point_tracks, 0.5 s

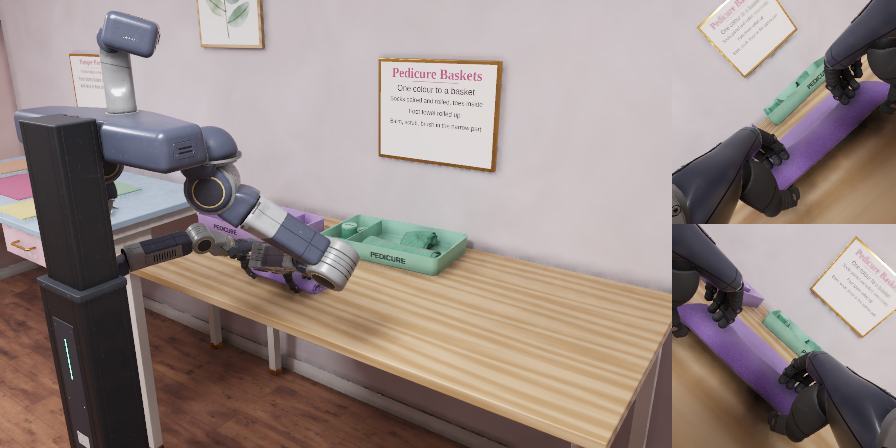R -100 166 1746, 24 76 61, 42 -64 64, 40, tips 15 19 124, 21 74 126, 4 74 126, -12 75 121, -27 77 109. L -228 136 1841, 29 77 57, -68 59 -45, 39, tips 15 -20 124, 21 -74 125, 4 -74 125, -12 -75 122, -28 -77 109. Base. Camera 751, -2 -95 -32
0: (288.1, 250.2, 1.674)
1: (295.2, 288.4, 1.727)
2: (304.8, 273.6, 1.766)
3: (0.015, 0.019, 0.124)
4: (0.021, 0.074, 0.126)
5: (0.004, 0.074, 0.126)
6: (-0.012, 0.075, 0.121)
7: (-0.027, 0.077, 0.109)
10: (244.6, 238.1, 1.772)
11: (252.2, 274.2, 1.827)
12: (266.6, 262.1, 1.854)
13: (0.015, -0.020, 0.124)
14: (0.021, -0.074, 0.125)
15: (0.004, -0.074, 0.125)
16: (-0.012, -0.075, 0.122)
17: (-0.028, -0.077, 0.109)
base: (0.000, 0.000, 0.000)

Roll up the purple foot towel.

0: (288.2, 252.5, 1.675)
1: (295.5, 290.4, 1.729)
2: (305.0, 275.3, 1.768)
10: (244.6, 240.0, 1.774)
11: (252.3, 276.1, 1.830)
12: (266.8, 263.8, 1.856)
17: (-0.028, -0.076, 0.109)
